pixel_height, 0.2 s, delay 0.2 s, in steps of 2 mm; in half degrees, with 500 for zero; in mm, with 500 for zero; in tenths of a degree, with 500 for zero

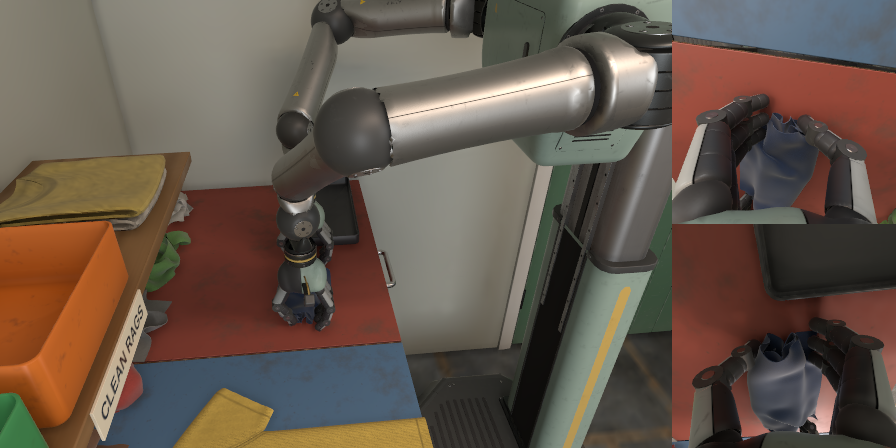R -86 693 940, 0 100 -1, 100 0 4, 53, tips 0 -36 145, 23 36 147, 0 35 146, -23 36 147. L -80 693 732, -1 100 0, -99 -1 -14, 32, tips 0 25 144, 23 -25 147, 0 -25 146, -23 -28 146. Base. Camera 1511, -1 54 84, 100 3 0

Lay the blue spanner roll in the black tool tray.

R306255408500500500466t500520496i500486498m500488498r500486498 L304317408499500501518t500510500i500492500m500491500r500495501 B500500500
